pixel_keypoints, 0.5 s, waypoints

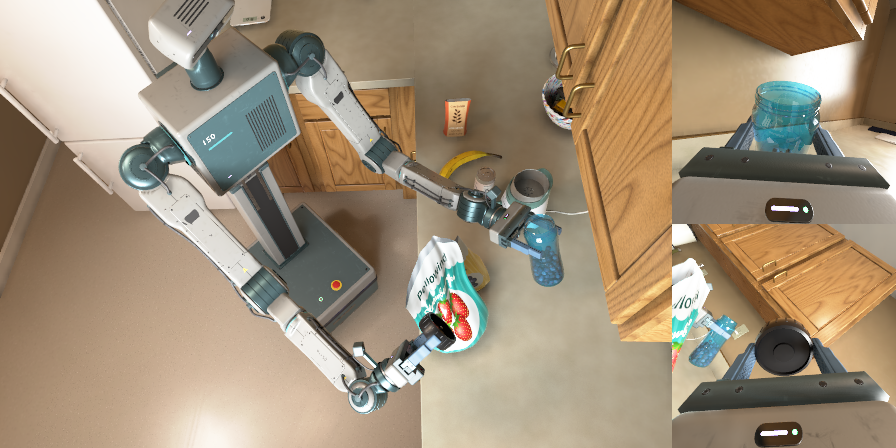R 206 227 1008, 66 -70 -27, -27 12 -96, 77. L 499 41 1155, 68 42 -61, -68 67 -29, 72. Camera 2242, -15 -46 -87

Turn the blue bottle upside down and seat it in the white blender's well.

R570702439609652492618641503 L675516467682581470716562440
